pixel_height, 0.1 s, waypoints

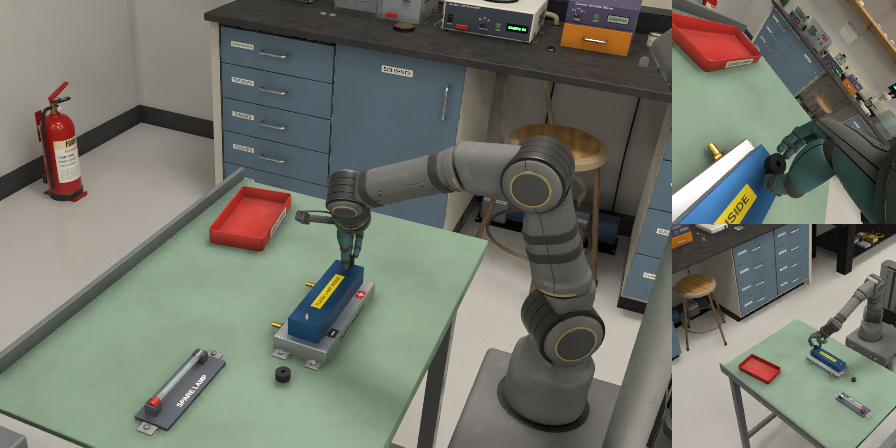R 61 756 1184, 0 100 -1, 26 1 96, 32, tips 12 17 104, 17 61 105, 4 61 105. Base. Camera 842, 3 50 86, 100 -5 0

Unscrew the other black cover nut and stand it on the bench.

R347257085501581500501t500500500i500500500m500500500 B500500500
